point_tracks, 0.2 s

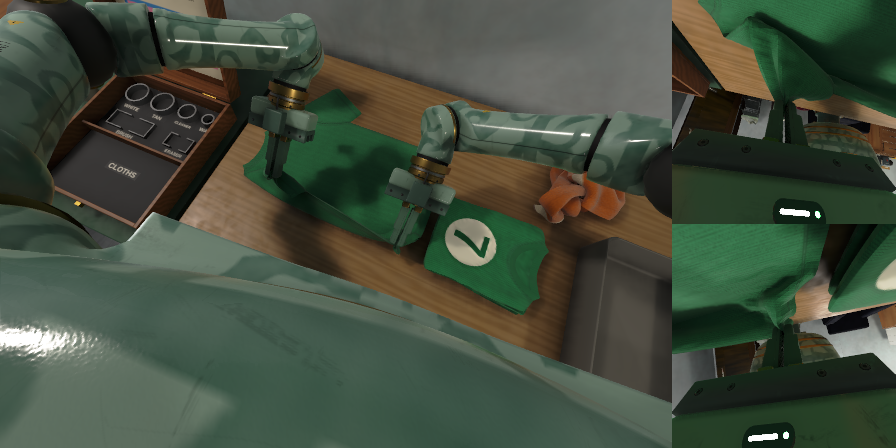R 119 27 519, -31 90 31, 92 37 -15, 4. L -121 -106 530, -28 85 44, 92 37 -13, 5. Base. Head 20 69. Camera 554, 0 -36 -93
0: (423.3, 177.4, 0.482)
1: (391.5, 234.5, 0.521)
2: (403.1, 239.2, 0.518)
10: (285.4, 104.7, 0.477)
11: (278.7, 171.0, 0.529)
12: (267.3, 166.5, 0.532)
base: (0.000, 0.000, 0.000)
head: (0.351, 1.199)

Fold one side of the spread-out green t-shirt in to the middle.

0: (421.3, 183.1, 0.483)
1: (390.4, 240.7, 0.517)
2: (400.5, 244.8, 0.514)
10: (279.6, 112.9, 0.472)
11: (273.1, 179.7, 0.519)
12: (260.8, 175.0, 0.523)
